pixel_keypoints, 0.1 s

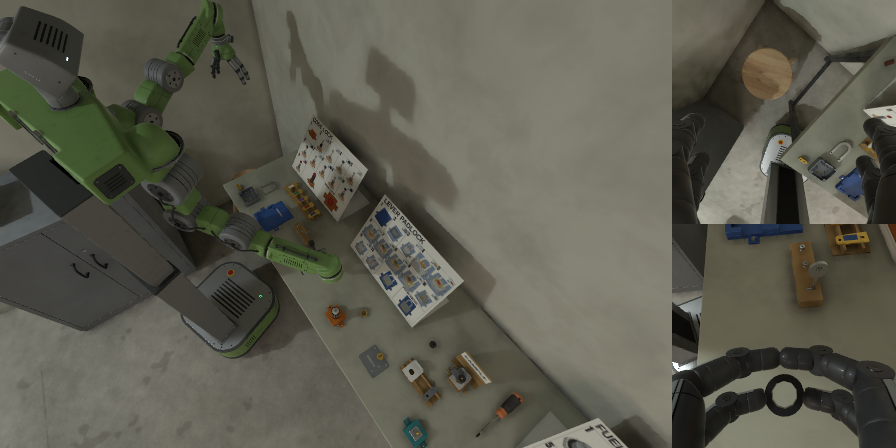R -95 140 1241, -30 -1 95, 87 -42 27, 0, tips 18 -9 130, 18 4 130, -18 22 131, -18 -22 130. L -469 -657 1387, 0 53 84, 95 26 -17, 126, tips 18 74 147, 18 -74 147, -18 -74 147, -18 74 147. Base. Camera 1213, -1 -54 -84

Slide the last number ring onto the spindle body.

R482560486474553489482549490t500502499i500498498m500497499r500503499 L386238500409283500380274500 B500500500
